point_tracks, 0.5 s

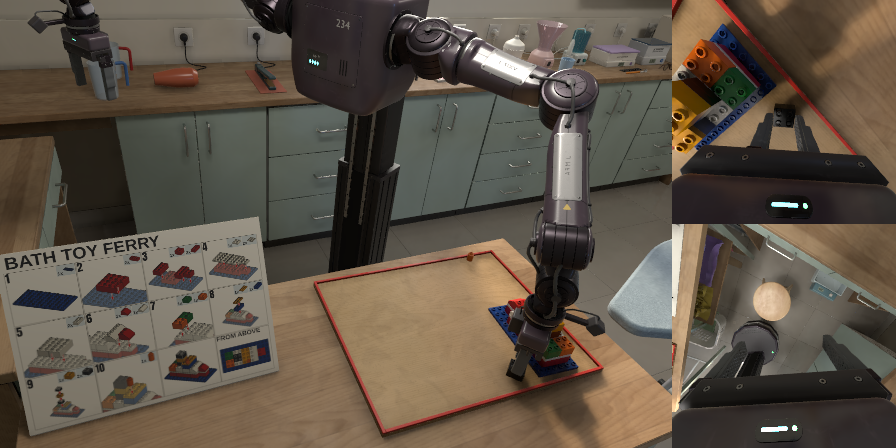R -543 -310 1089, -8 81 57, -79 -40 46, 110. L 361 270 947, -8 81 58, -47 48 -74, 31. Base. Camera 779, 8 -81 -57
0: (82.8, 30.3, 1.020)
1: (111.3, 93.8, 1.059)
2: (78.7, 78.3, 1.119)
10: (539.2, 317.7, 0.878)
11: (516.7, 369.5, 0.928)
12: (521.6, 351.7, 0.966)
base: (0.000, 0.000, 0.000)

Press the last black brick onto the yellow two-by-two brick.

0: (82.7, 30.4, 1.020)
1: (111.2, 93.9, 1.059)
2: (78.7, 78.3, 1.119)
10: (538.7, 319.8, 0.880)
11: (516.9, 369.1, 0.935)
12: (520.7, 355.5, 0.964)
